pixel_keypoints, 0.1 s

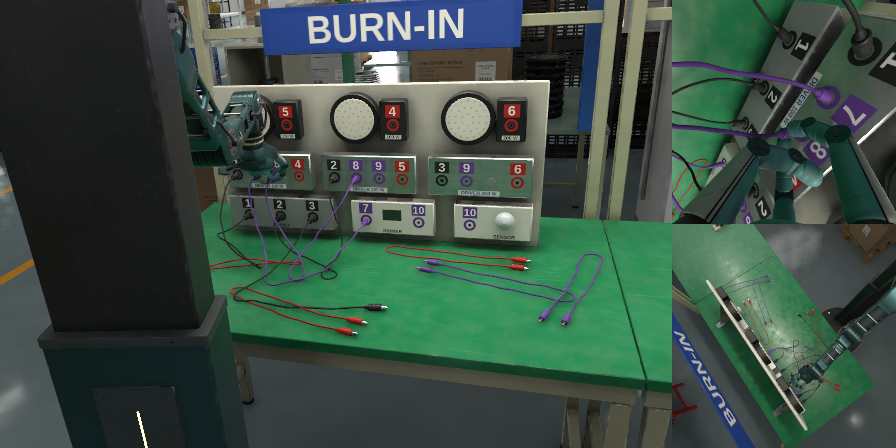R -169 -117 1578, 23 43 87, 15 -90 40, 20, tips 0 30 106, 11 6 149, -11 6 149. Base. Camera 676, -7 -92 -39

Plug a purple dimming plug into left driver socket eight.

R421396502435440503437424501t500500500i479488484m521488484 B500500500
